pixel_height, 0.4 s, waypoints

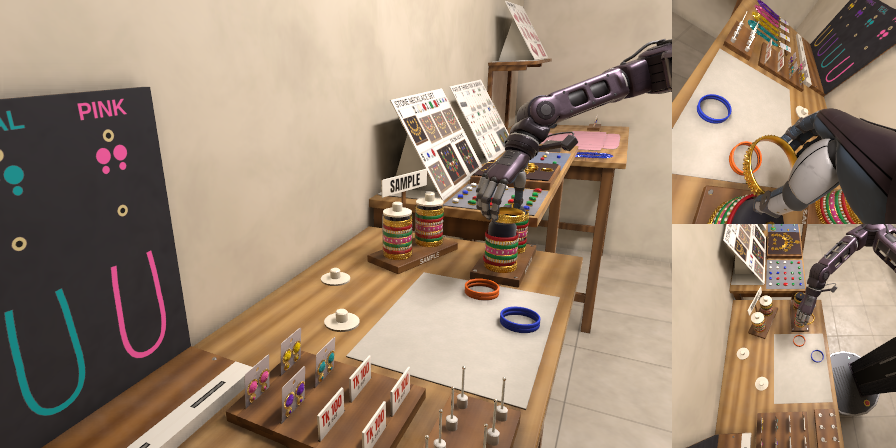R 319 298 915, -1 100 0, -82 -1 -58, 61, tips 13 3 105, 17 76 105, 3 75 105, -10 71 103, -24 73 91. Base. Camera 454, -1 32 95, 100 4 0

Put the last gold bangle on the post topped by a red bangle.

R502204152500500500485t500510501i500491500m500499500r500500500 B500500500
